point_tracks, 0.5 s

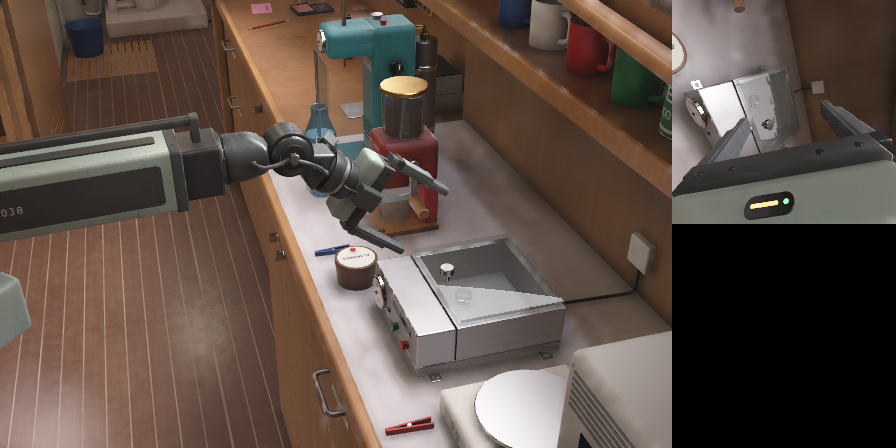R 131 -11 1304, 79 39 47, 56 -77 -30, 110. Camera 1750, -3 -86 -52
0: (358.4, 186.1, 1.248)
1: (393.1, 247.1, 1.324)
2: (440.3, 184.7, 1.285)

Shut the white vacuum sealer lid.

0: (355.2, 185.5, 1.246)
1: (392.3, 245.7, 1.322)
2: (437.7, 181.9, 1.281)
